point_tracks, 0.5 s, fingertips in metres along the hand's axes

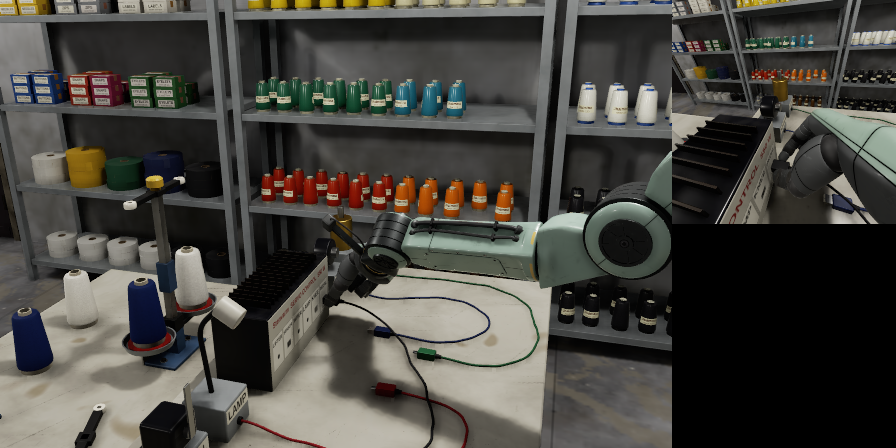R -4 133 1203, -54 69 48, 39 -31 87, 3, tips 18 41 148, 21 75 150, 8 53 80, -14 50 71. Camera 599, -3 -94 -34
0: (369.4, 251.5, 1.146)
1: (330.4, 297.1, 1.193)
2: (335.3, 292.1, 1.214)
3 thumb: (0.018, 0.041, 0.148)
4 index: (0.021, 0.075, 0.150)
5 middle: (0.008, 0.053, 0.080)
6 ring: (-0.014, 0.050, 0.071)

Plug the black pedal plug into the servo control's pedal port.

0: (370.2, 250.8, 1.144)
1: (330.6, 297.0, 1.190)
2: (336.4, 291.1, 1.214)
3 thumb: (0.018, 0.039, 0.149)
4 index: (0.021, 0.078, 0.150)
5 middle: (0.008, 0.054, 0.076)
6 ring: (-0.014, 0.052, 0.068)
